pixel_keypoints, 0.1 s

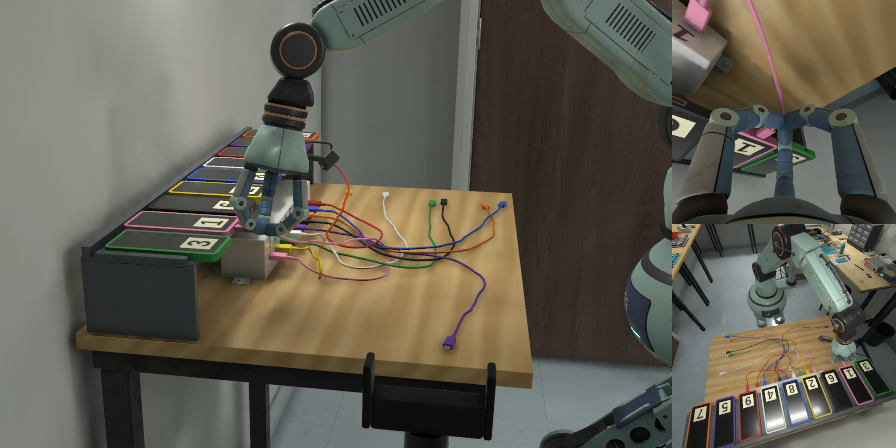R -101 14 1149, -19 97 12, 13 14 -98, 0, tips 0 -8 132, 7 4 132, -5 5 133. Base. Camera 474, 1 -95 -31

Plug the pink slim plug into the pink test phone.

R442386500426512502427515498t500494499i504502499m494502499
